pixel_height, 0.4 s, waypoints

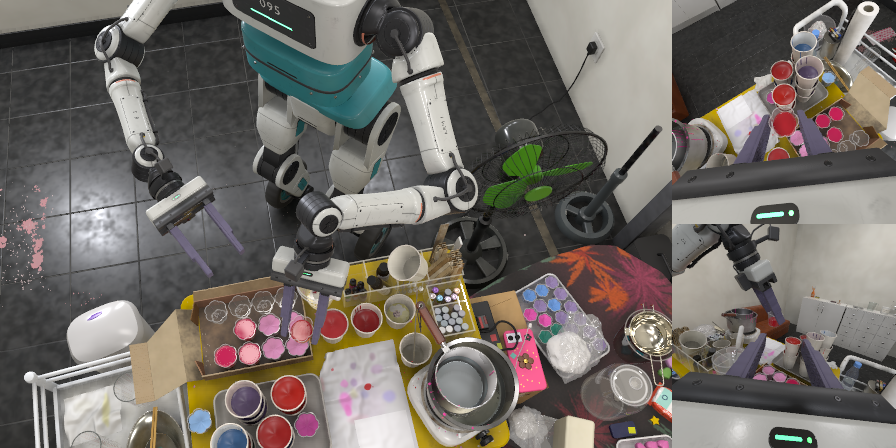R -225 1082 445, 63 14 -76, -77 0 -64, 64. L -71 1100 304, -15 83 -54, -97 -1 26, 48. Camera 1347, 0 90 43, 100 0 0

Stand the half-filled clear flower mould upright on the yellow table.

R222258265500499500500 L321341246501465499499
